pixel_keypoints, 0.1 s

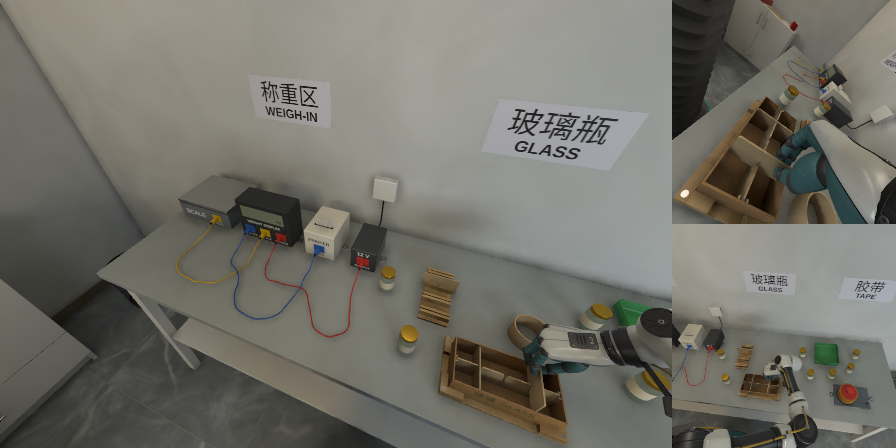R 433 309 588, -8 73 68, -91 -33 24, 0, tips 15 40 124, 24 52 126, 7 53 125, -9 40 59, -20 38 54. Base. Camera 705, -1 -76 -65

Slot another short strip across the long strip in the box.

R733681515702719513692713513t501513495i498493497m499494497r500500500l501500500 B500500500
